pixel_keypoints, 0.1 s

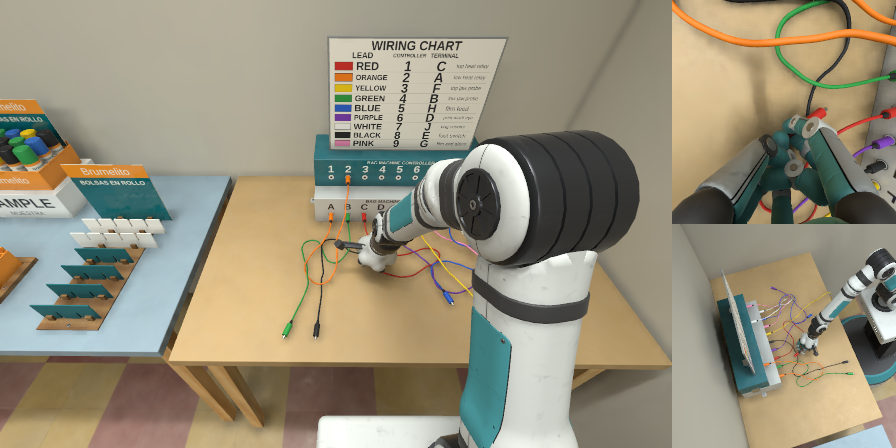R 95 108 886, -9 39 91, 85 -45 28, 17, tips 0 25 105, 12 -5 147, 7 12 147, 4 -11 124, 23 9 79. Base. Head 0 45. Camera 1557, 0 -71 -71

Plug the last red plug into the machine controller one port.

R541535500526561499538549501t500503494i499502499m501498500r509495488l498498513 B500500500
